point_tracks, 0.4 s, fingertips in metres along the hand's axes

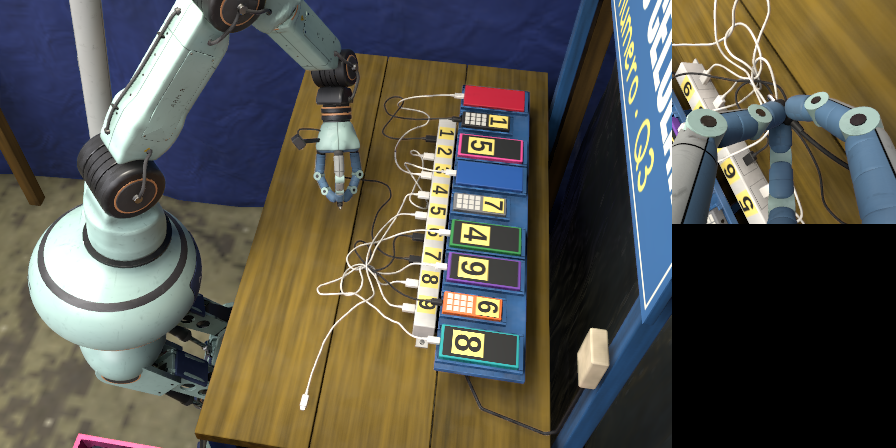R 7 -57 1470, 4 98 19, -4 -18 98, 5, tips 0 -8 144, 11 3 145, -11 3 145. Base. Camera 1232, -1 -62 -78
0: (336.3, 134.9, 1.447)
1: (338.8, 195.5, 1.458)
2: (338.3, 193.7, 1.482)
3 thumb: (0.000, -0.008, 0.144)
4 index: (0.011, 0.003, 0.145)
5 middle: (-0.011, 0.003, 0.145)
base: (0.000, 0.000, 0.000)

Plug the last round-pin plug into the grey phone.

0: (344.1, 131.4, 1.450)
1: (364.0, 188.2, 1.467)
2: (360.3, 187.6, 1.486)
3 thumb: (0.000, -0.004, 0.142)
4 index: (-0.003, 0.000, 0.138)
5 middle: (0.003, 0.000, 0.138)
